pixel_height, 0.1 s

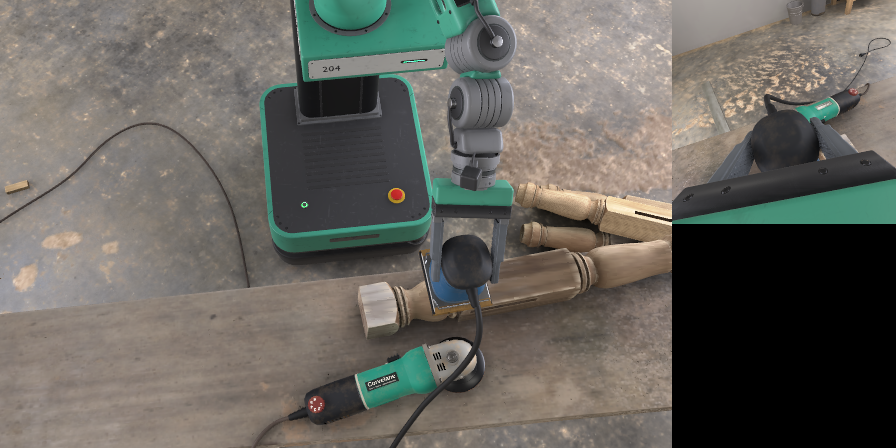R 195 990 377, -2 70 -72, -100 0 3, 78. Camera 1243, 0 91 42, 100 0 0

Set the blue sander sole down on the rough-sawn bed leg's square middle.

R497265250500498499490
